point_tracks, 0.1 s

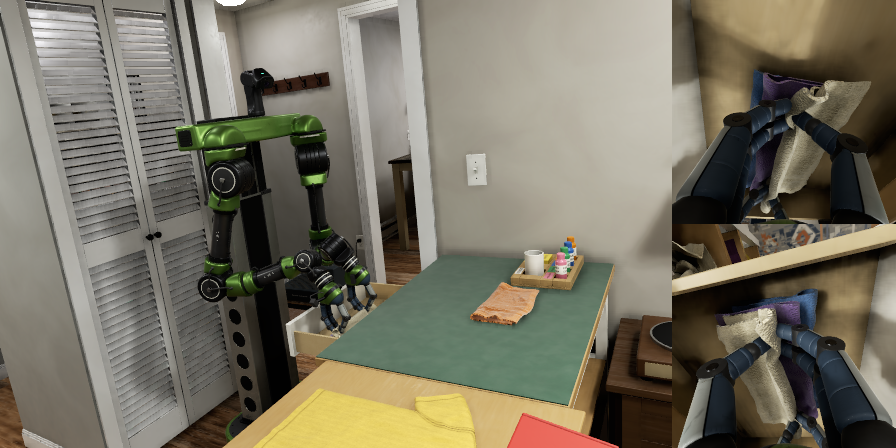R 2 334 1660, 17 97 18, -77 1 64, 1, tips 0 -20 144, 12 -1 144, -12 -2 145. L 91 290 1798, 17 97 19, 90 -7 -43, 0, tips 0 17 144, 12 0 146, -12 0 145. Base. Camera 1437, -12 -97 -22
0: (329.2, 292.1, 1.638)
1: (338.1, 328.0, 1.653)
2: (332.9, 327.2, 1.667)
3: (0.000, -0.020, 0.144)
4: (0.012, -0.001, 0.144)
5: (-0.012, -0.002, 0.145)
10: (355.8, 273.8, 1.775)
11: (363.9, 306.7, 1.794)
12: (358.5, 306.7, 1.802)
13: (0.000, 0.017, 0.144)
14: (0.012, 0.000, 0.146)
15: (-0.012, 0.000, 0.145)
base: (0.000, 0.000, 0.000)

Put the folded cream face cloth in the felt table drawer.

0: (328.6, 292.0, 1.639)
1: (337.3, 327.8, 1.654)
2: (332.5, 327.1, 1.667)
3: (0.000, -0.003, 0.137)
4: (0.012, -0.013, 0.138)
5: (-0.012, -0.016, 0.138)
10: (355.4, 273.7, 1.776)
11: (363.6, 306.6, 1.795)
12: (358.2, 306.6, 1.803)
13: (0.000, -0.001, 0.136)
14: (0.012, 0.015, 0.138)
15: (-0.012, 0.012, 0.138)
